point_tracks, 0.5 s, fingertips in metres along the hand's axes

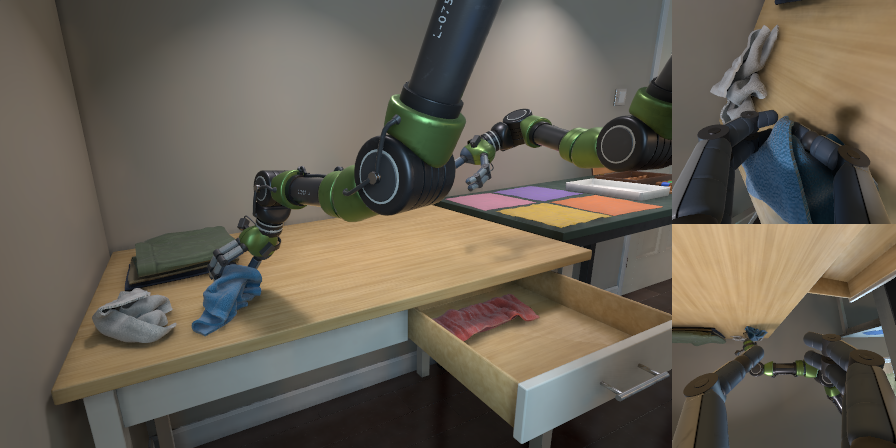R 321 -109 973, -56 73 -40, 70 16 -70, 43, tips 0 -31 145, 12 30 146, -12 30 146. L -246 120 809, -70 71 -6, 43 49 76, 9, tips 0 12 141, 12 -15 144, -12 -14 144. Base. Camera 1184, -5 -96 -26
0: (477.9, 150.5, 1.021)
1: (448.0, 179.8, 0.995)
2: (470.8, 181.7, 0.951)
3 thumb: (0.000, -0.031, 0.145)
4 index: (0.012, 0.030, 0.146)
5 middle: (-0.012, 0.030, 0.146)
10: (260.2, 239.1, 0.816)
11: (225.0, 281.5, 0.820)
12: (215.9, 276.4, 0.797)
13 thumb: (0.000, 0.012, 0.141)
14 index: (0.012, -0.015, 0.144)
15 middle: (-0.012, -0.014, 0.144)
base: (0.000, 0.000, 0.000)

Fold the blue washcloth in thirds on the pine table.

0: (477.9, 150.6, 1.021)
1: (447.9, 179.9, 0.996)
2: (470.8, 181.8, 0.951)
3 thumb: (0.000, -0.032, 0.145)
4 index: (0.012, 0.029, 0.146)
10: (260.6, 240.1, 0.815)
11: (224.1, 281.9, 0.816)
12: (217.6, 278.2, 0.800)
13 thumb: (0.000, 0.008, 0.142)
14 index: (0.012, -0.009, 0.144)
15 middle: (-0.012, -0.008, 0.144)
